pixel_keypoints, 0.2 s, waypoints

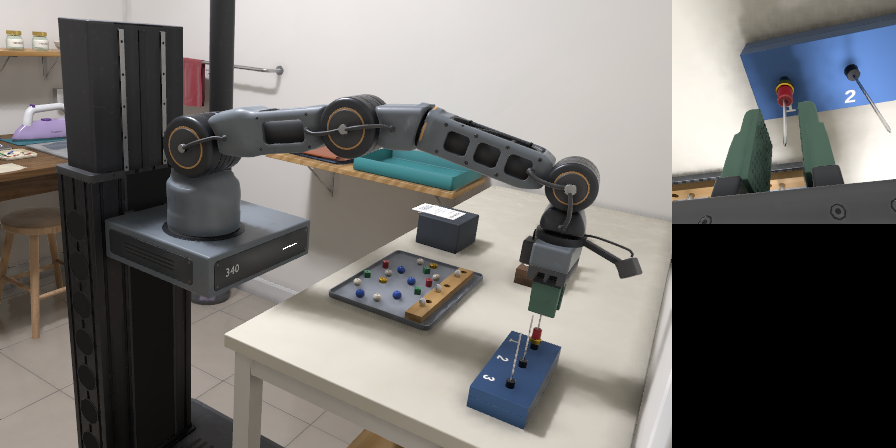R 319 120 865, -9 94 32, -55 23 -81, 23. Base. Camera 477, 8 -94 -32

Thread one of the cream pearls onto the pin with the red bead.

R721477501707583501701596500 B500500500
